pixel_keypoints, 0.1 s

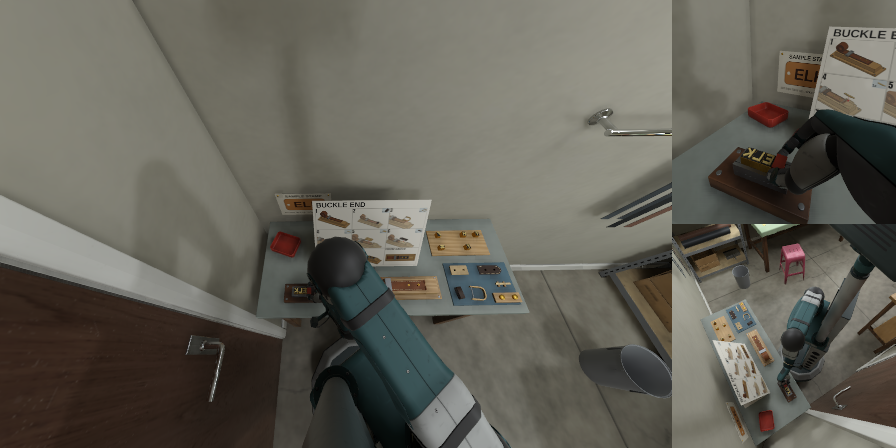R -98 247 828, -61 31 72, -1 -92 39, 7, tips 15 32 124, 15 63 125, 7 44 65. Base. Head 55 60. Camera 904, 0 -50 -87

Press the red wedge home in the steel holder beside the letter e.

R491588503473601504473595500t500506499i501494498m500500501 E499500
